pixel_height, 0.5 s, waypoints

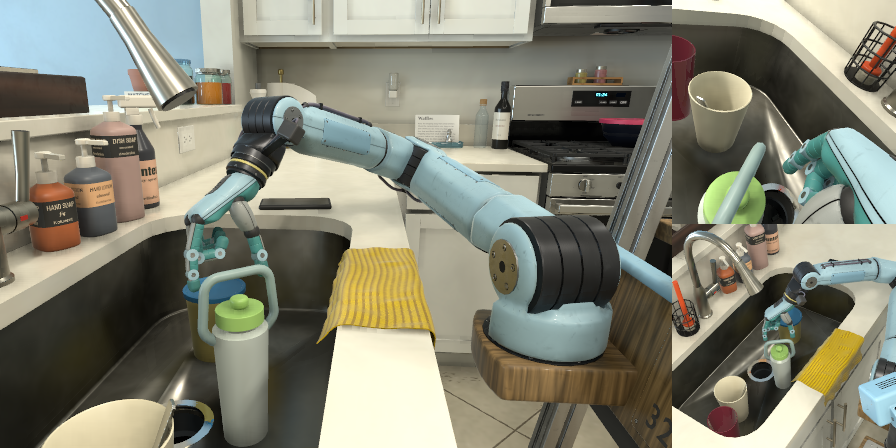R -146 231 595, 16 96 -24, -83 0 -55, 55, tips 15 -2 125, 15 91 126, 6 44 74, -10 40 66, -21 39 60. Camera 452, 0 26 97, 100 0 0

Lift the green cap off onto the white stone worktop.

R232298191500499500482t500518500i500485499m500500499r500500499l500501499
